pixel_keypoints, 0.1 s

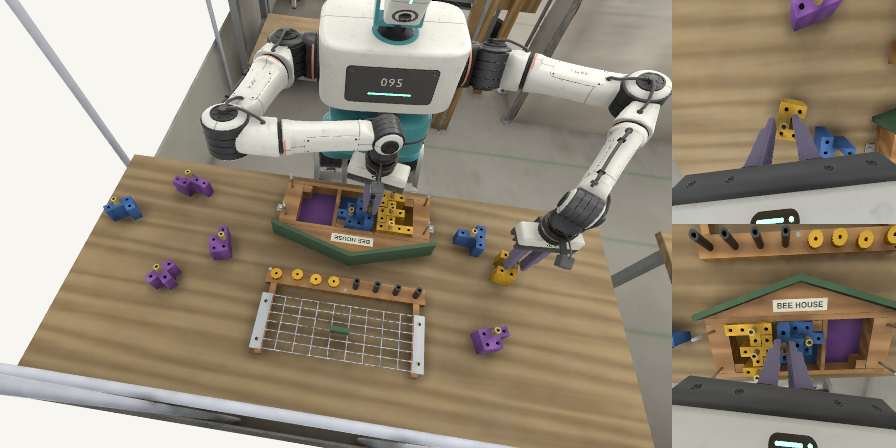R 89 -43 922, -4 50 86, -95 -30 13, 13. L 450 101 902, -4 50 86, -100 -9 1, 30. Base. Camera 878, 4 -50 -87

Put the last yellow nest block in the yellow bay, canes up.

R539436514537479513529476511 L703526500674558500681559500 B500500500
